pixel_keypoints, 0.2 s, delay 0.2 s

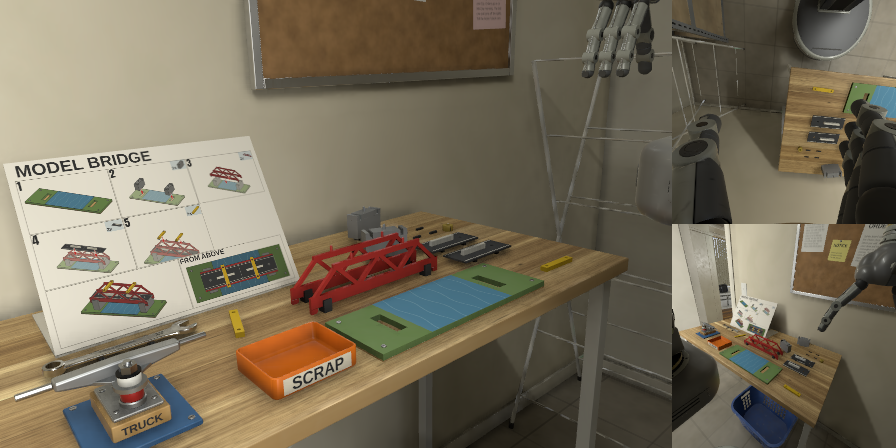R 548 -302 1012, 4 96 27, -75 21 -62, 152, tips 0 -92 176, 30 90 178, 0 90 178, -30 90 178. Camera 370, -4 -96 -27

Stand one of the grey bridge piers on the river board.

R794166502
